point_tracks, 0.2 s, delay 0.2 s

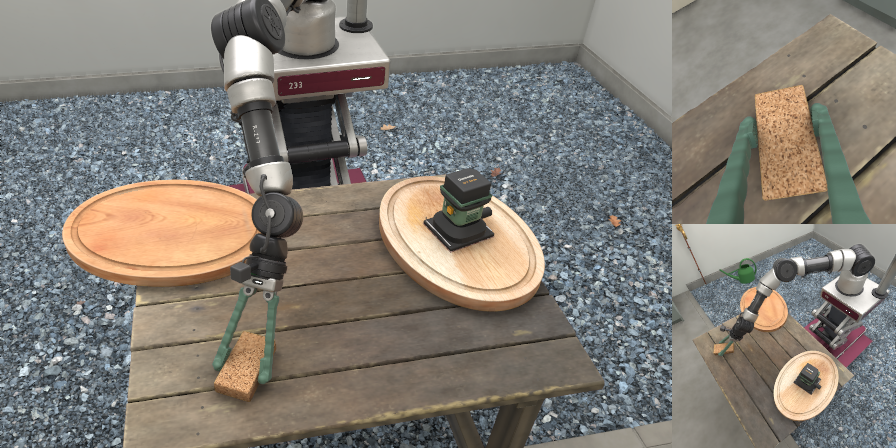R -155 239 1000, -22 97 -2, -95 -22 22, 64. Camera 856, 2 -76 -65
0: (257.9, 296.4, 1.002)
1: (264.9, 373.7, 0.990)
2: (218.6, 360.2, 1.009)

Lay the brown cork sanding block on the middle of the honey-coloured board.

0: (247.9, 266.4, 1.000)
1: (252.2, 342.7, 0.990)
2: (211.1, 331.2, 1.006)
